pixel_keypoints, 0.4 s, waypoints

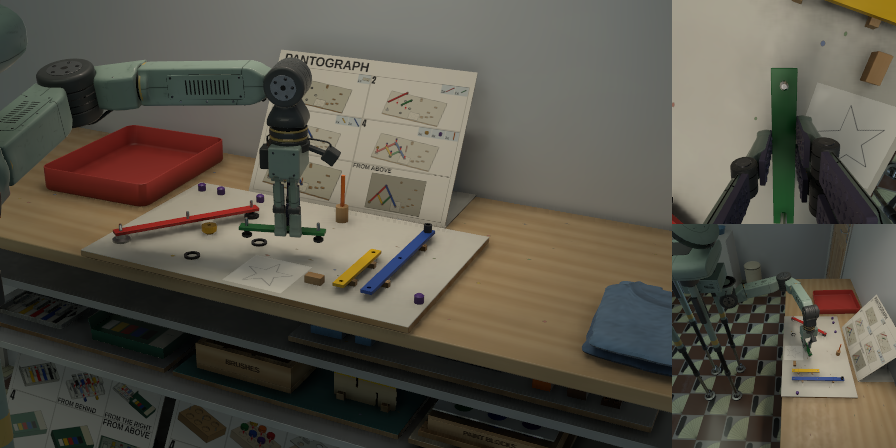R -78 -2 1742, 0 92 39, -17 38 -91, 19. Base. Camera 753, 0 -92 -39

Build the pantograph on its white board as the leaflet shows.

R404392516404486512409495518 B500500500
